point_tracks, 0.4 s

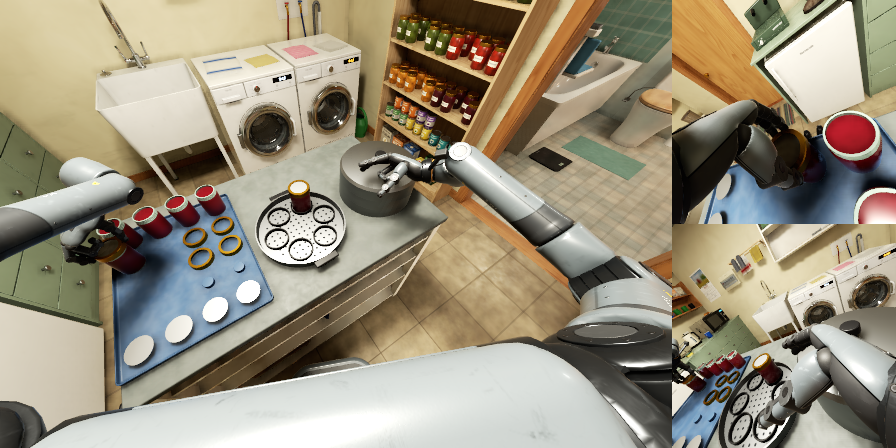R 103 -130 642, -86 48 17, -32 -77 56, 96, tips 17 -13 122, 29 104 124, 6 107 124, -13 40 67. L -629 63 613, -2 59 81, 68 -59 44, 64, tips 17 -6 124, 27 -86 125, 6 -88 124, -14 -43 56. Camera 644, 0 -59 -81
0: (409.3, 155.3, 0.622)
1: (379.8, 191.6, 0.610)
2: (363.1, 165.1, 0.674)
3: (0.017, -0.013, 0.122)
4: (0.029, 0.104, 0.124)
5: (0.006, 0.107, 0.124)
6: (-0.013, 0.040, 0.067)
10: (62.8, 219.8, 0.516)
11: (122.0, 236.7, 0.632)
12: (87.1, 256.1, 0.595)
13: (0.017, -0.006, 0.124)
14: (0.027, -0.086, 0.125)
15: (0.006, -0.088, 0.124)
16: (-0.014, -0.043, 0.056)

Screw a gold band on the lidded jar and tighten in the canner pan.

0: (409.0, 155.2, 0.623)
1: (379.5, 191.5, 0.610)
2: (362.8, 165.1, 0.675)
4: (0.029, 0.106, 0.123)
6: (-0.013, 0.041, 0.066)
10: (63.6, 220.7, 0.519)
11: (120.6, 241.2, 0.626)
12: (90.9, 252.3, 0.605)
13: (0.019, -0.035, 0.121)
14: (0.026, -0.073, 0.124)
15: (0.006, -0.072, 0.122)
16: (-0.013, -0.043, 0.056)
